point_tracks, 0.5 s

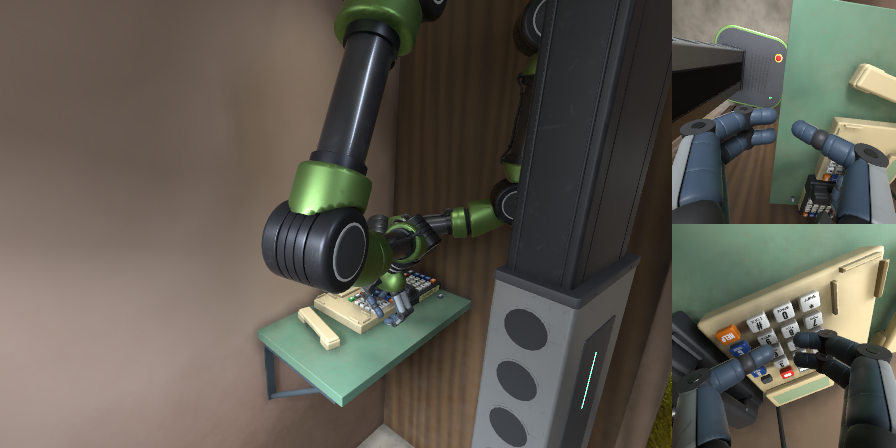R 122 227 1078, -24 91 35, -85 -3 -52, 18, tips 0 -18 130, 12 17 131, -12 16 131. L 117 227 828, 1 95 30, -71 -21 68, 14, tips 0 16 130, 12 -15 131, -12 -14 130. Base. Camera 1392, 0 -95 -30
0: (386.3, 263.0, 1.036)
1: (379.8, 296.3, 1.088)
2: (369.9, 297.3, 1.068)
3: (0.000, -0.018, 0.130)
4: (0.012, 0.017, 0.131)
5: (-0.012, 0.016, 0.131)
10: (386.3, 272.6, 0.792)
11: (378.9, 316.2, 0.840)
12: (390.4, 321.8, 0.817)
13: (0.000, 0.016, 0.130)
14: (0.012, -0.015, 0.131)
15: (-0.012, -0.014, 0.130)
base: (0.000, 0.000, 0.000)

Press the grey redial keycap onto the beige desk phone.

0: (400.8, 254.9, 1.032)
1: (392.8, 286.0, 1.095)
2: (382.0, 286.5, 1.078)
3: (0.000, -0.019, 0.130)
4: (0.012, 0.018, 0.131)
5: (-0.012, 0.018, 0.131)
10: (386.1, 272.7, 0.792)
11: (378.6, 316.2, 0.840)
12: (390.3, 321.9, 0.817)
13: (0.000, 0.016, 0.131)
15: (-0.012, -0.015, 0.130)
